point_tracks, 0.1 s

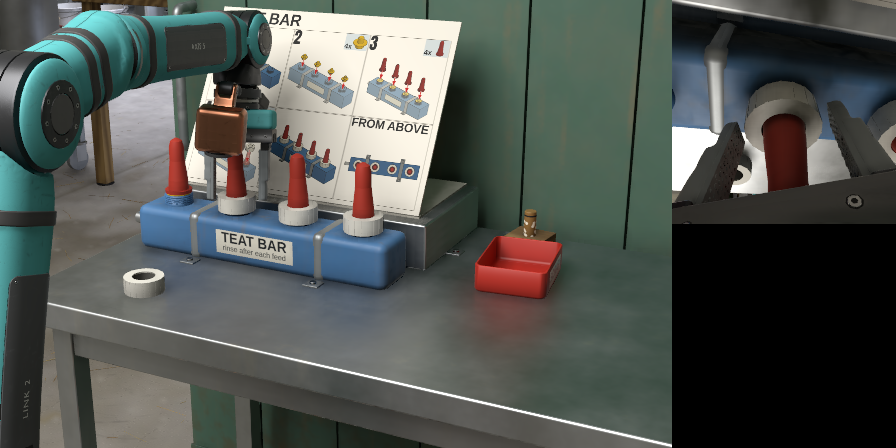R -147 -48 1629, -1 100 9, 100 2 -9, 66. Camera 583, -1 -95 -32
0: (236.5, 109.4, 1.618)
1: (207.7, 190.1, 1.632)
2: (264.8, 191.1, 1.625)

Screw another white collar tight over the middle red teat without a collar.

0: (227.0, 109.9, 1.615)
1: (205.7, 194.4, 1.612)
2: (264.8, 187.2, 1.644)
